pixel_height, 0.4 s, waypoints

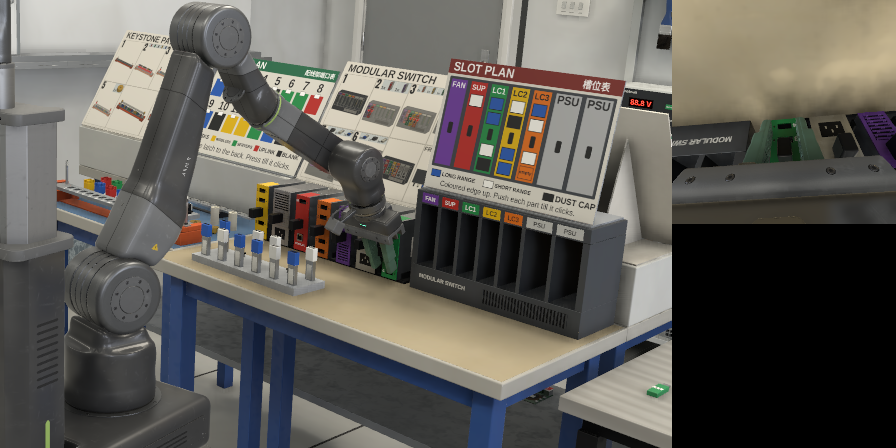R 125 535 1878, 29 90 33, -74 0 67, 28. Base. Camera 574, 2 24 97, 100 -7 0

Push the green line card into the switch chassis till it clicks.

R384264035500500500500 B500500500
